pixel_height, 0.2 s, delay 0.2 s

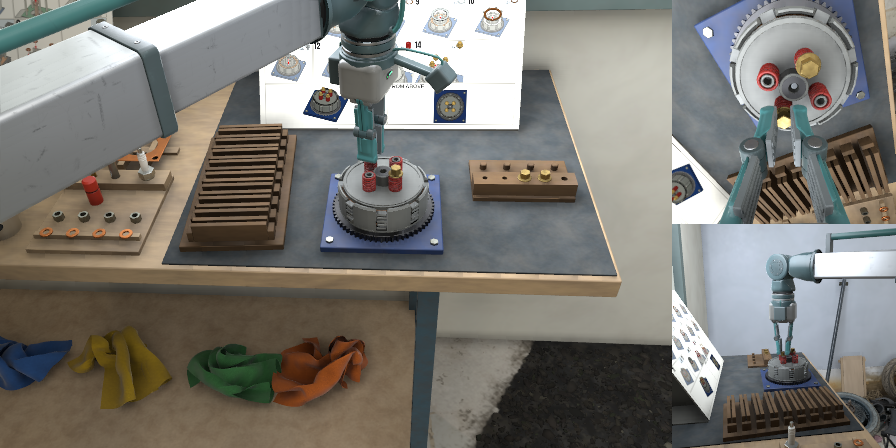R 21 478 691, 0 100 0, -43 0 -90, 11. Base. Camera 581, -3 66 75, 100 5 0

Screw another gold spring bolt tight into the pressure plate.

R369145102500621500489 B500500500
